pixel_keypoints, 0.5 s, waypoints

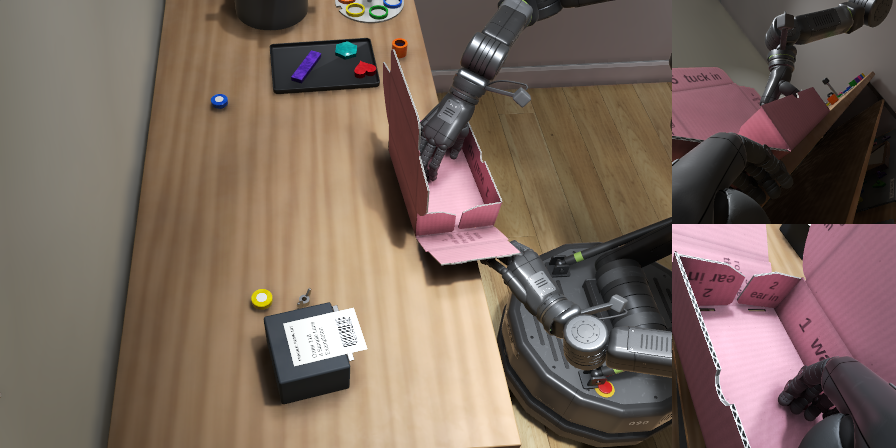R 210 -118 1402, -1 63 78, -68 56 -47, 59, tips 15 10 124, 20 83 125, 4 84 125, -13 84 122, -27 87 109. L 311 78 1308, -34 -5 94, 34 93 17, 41, tips 15 -18 124, 21 -75 125, 4 -74 125, -13 -76 122, -28 -78 109. Base. Camera 1836, 0 -63 -78

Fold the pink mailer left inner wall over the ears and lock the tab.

R613348507618398508593431507t501499500i500501500m500500501r500500500 L690520464658536469650483469t500500500m500497500l500500500 B500500500
